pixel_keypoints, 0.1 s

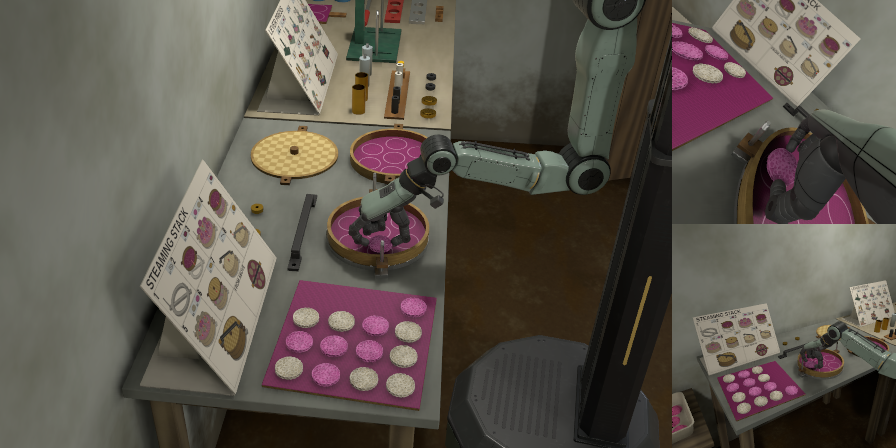R 102 47 1905, 0 80 60, -100 2 -2, 31, tips 21 22 133, 21 90 133, 8 54 76, -14 51 67. Base. Camera 1214, 0 -80 -60

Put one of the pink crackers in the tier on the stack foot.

R544472503550534503535535503t500506499i501494499m500500500r500500500 B500500500
